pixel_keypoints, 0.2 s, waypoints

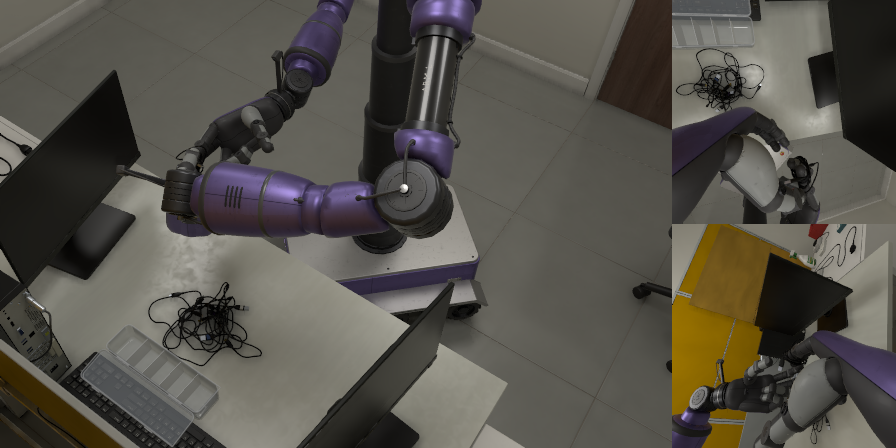R -260 -162 1723, 0 63 -78, -95 25 20, 168, tips 26 -19 216, 42 186 217, 11 183 219, -17 71 115, -37 68 105. L -345 -110 1709, -1 -57 82, 14 -81 -56, 103, tips 26 -18 218, 42 -146 220, 11 -149 219, -18 -70 116, -37 -68 105. Camera 2286, 2 -63 -78

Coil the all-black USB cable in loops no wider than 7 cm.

R398360500428383500358415500t500500500i501506497m499501500r500499500l500500499 L351463510360393511358453508t500498500i500505500m500508500r500500500l501500500
